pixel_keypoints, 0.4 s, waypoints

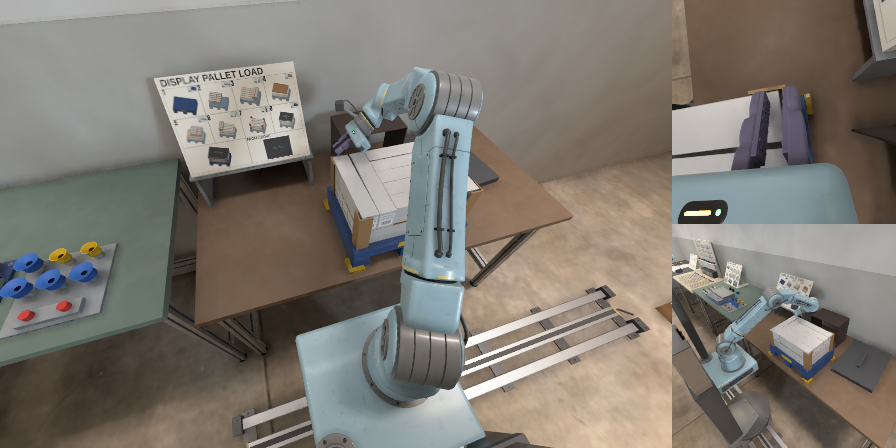R 5 -242 797, -75 56 36, -29 -76 58, 13. Base. Camera 770, 0 -60 -80

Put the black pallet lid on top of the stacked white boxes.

R532336483 B500500500
